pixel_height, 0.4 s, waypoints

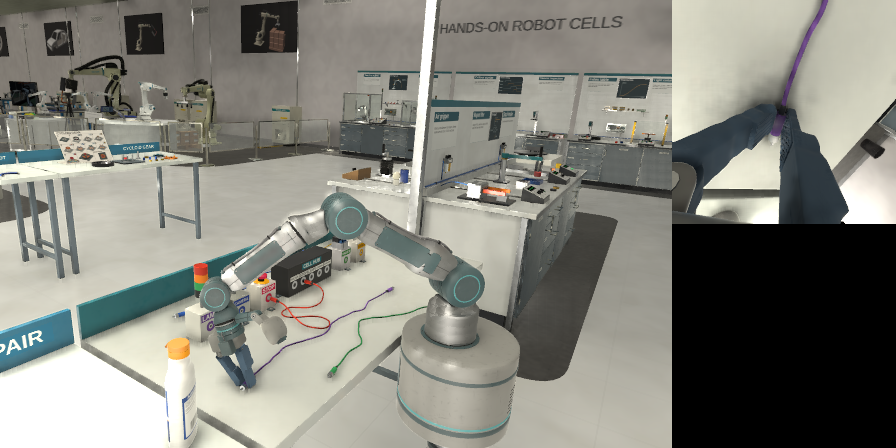R -194 725 1046, 34 93 -10, 89 -36 -27, 12. Base. Camera 736, 1 27 96, 100 -4 0

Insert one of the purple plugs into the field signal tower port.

R247368044502515505495 B500500500
